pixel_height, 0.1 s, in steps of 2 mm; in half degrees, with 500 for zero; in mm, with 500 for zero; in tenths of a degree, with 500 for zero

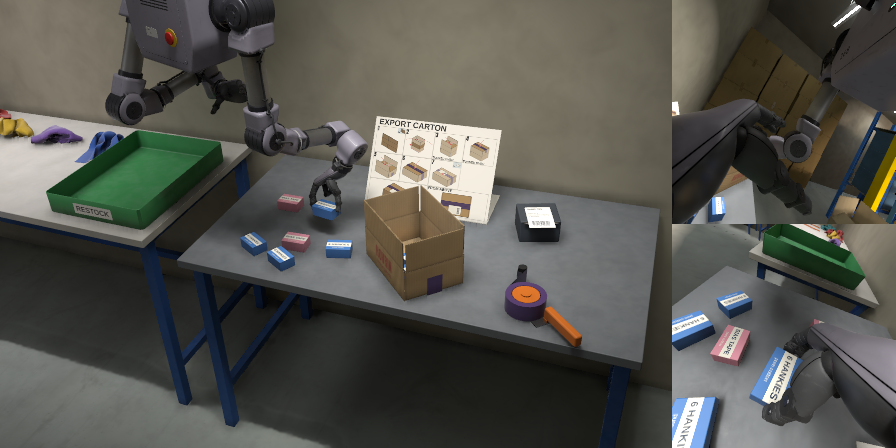R -106 1168 1945, 0 95 -30, -83 17 53, 71, tips 15 4 124, 24 90 125, 5 90 125, -12 43 56, -28 40 51. L -370 819 1994, -5 18 -98, -90 42 12, 96, tips 15 12 123, 26 -104 125, 5 -107 125, -16 -107 121, -40 -102 103. Base. Camera 2043, -4 54 84, 100 7 0

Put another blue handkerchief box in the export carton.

R326206437500500500485t501515500i499492500m500493499r500500500l500500500 L229102612t500500500i500498499m500500500r500501501l500500500
